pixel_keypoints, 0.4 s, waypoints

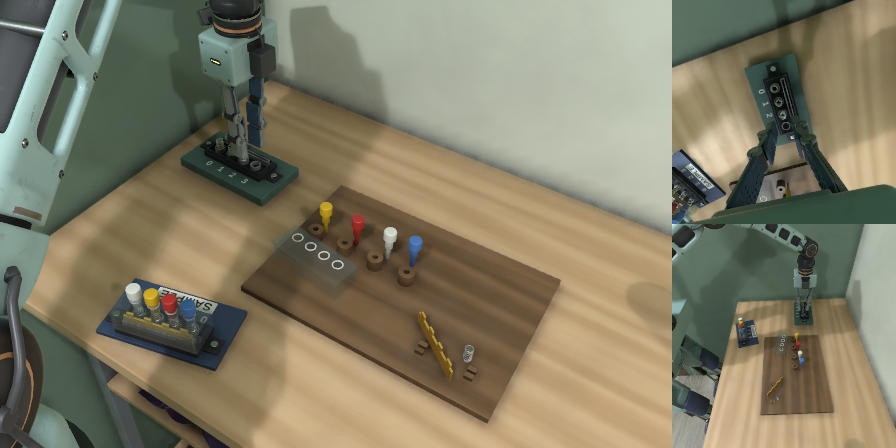R -134 -129 994, -2 72 69, 58 -55 60, 26. Base. Camera 676, 3 -72 -69

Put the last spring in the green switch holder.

R490320404476441413501420411 B500500500
